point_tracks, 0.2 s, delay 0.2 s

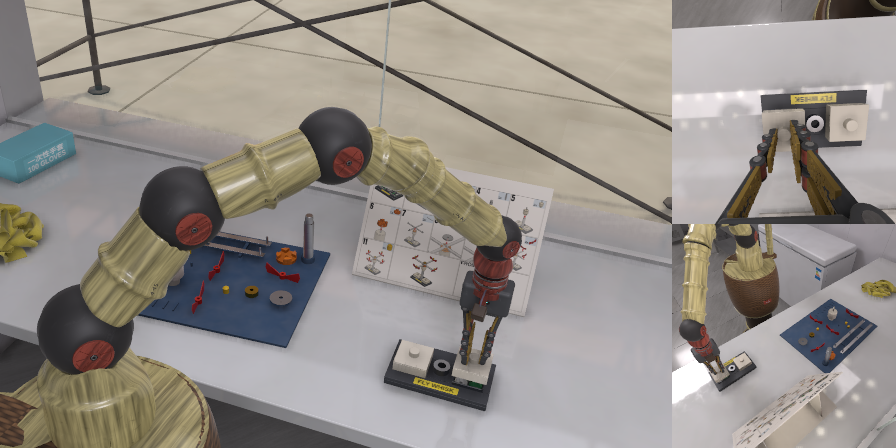R 278 256 1451, -4 83 55, -94 -22 26, 19. Base. Camera 1094, 4 -83 -55
0: (483.7, 305.1, 1.385)
1: (484.3, 354.3, 1.446)
2: (464.7, 349.0, 1.456)
base: (0.000, 0.000, 0.000)

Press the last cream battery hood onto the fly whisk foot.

0: (482.8, 307.3, 1.387)
1: (481.0, 355.7, 1.449)
2: (466.2, 351.7, 1.457)
